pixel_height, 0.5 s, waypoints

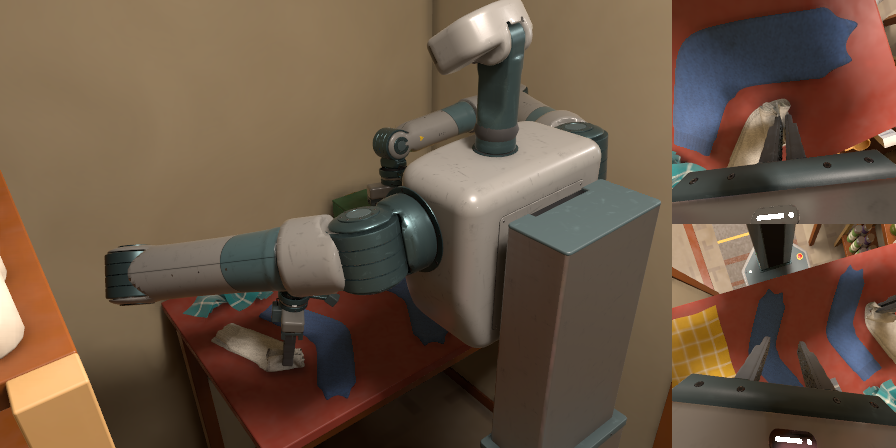R 99 788 1219, 3 98 -21, -99 0 -16, 51. L -182 953 1031, -19 98 3, 7 4 -100, 6. Base. Camera 980, -4 50 86, 100 7 0

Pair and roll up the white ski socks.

R398247192 L281339062468465487499 B500500500
